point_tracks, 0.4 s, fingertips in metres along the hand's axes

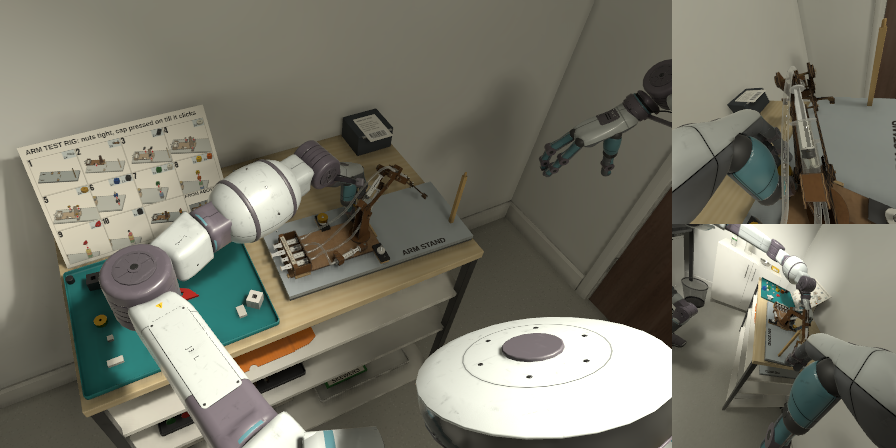R 576 -131 1209, -4 67 75, -100 -2 -4, 119, tips 21 -14 152, 30 130 154, 6 130 155. L 47 -49 1324, 15 71 69, -34 69 -64, 24, tips 24 -33 153, 34 -77 154, 9 -78 153. Base. Camera 1015, 4 -67 -75
0: (598.0, 127.8, 1.119)
1: (604.8, 169.1, 1.211)
2: (547.7, 167.4, 1.206)
3 thumb: (0.021, -0.014, 0.152)
4 index: (0.030, 0.130, 0.154)
5 middle: (0.006, 0.130, 0.155)
10: (346.9, 168.3, 1.241)
11: (350.3, 210.0, 1.310)
12: (355.6, 198.8, 1.338)
13 thumb: (0.024, -0.033, 0.153)
14 index: (0.034, -0.077, 0.154)
15 middle: (0.009, -0.078, 0.153)
base: (0.000, 0.000, 0.000)

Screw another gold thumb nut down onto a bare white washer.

0: (597.9, 127.8, 1.119)
1: (604.7, 169.0, 1.212)
2: (547.6, 167.4, 1.206)
10: (347.2, 168.0, 1.241)
11: (351.6, 207.0, 1.317)
12: (354.7, 201.4, 1.331)
13 thumb: (0.024, -0.064, 0.143)
14 index: (0.032, -0.066, 0.150)
15 middle: (0.008, -0.067, 0.149)
